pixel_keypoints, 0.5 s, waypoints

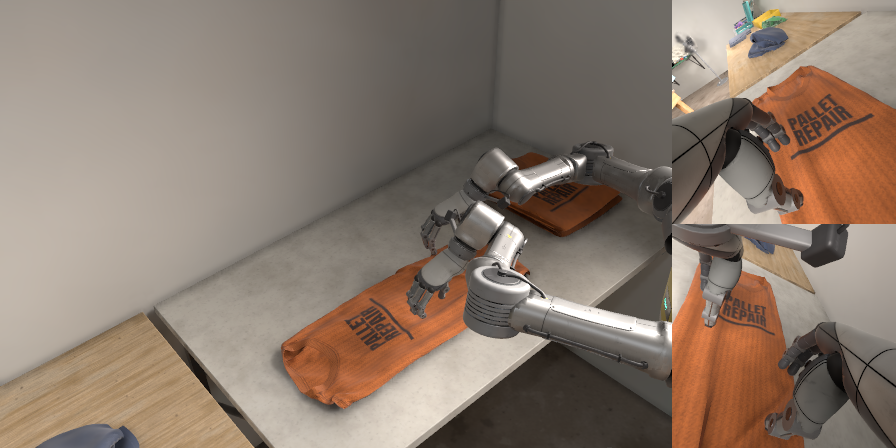R 281 55 1680, 5 81 58, -99 12 -9, 59, tips 12 13 134, 25 88 135, 7 89 136, -11 89 131. L 216 178 1571, -1 74 68, 82 -38 42, 59, tips 12 -13 134, 25 -88 135, 6 -89 135, -12 -89 131. Base. Camera 1195, -8 -80 -60

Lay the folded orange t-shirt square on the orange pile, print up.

R564505507582556510554575494t500500500i500500500r500500500 L596573512602616511579635513t500500500i500500500m501500500 B500500500
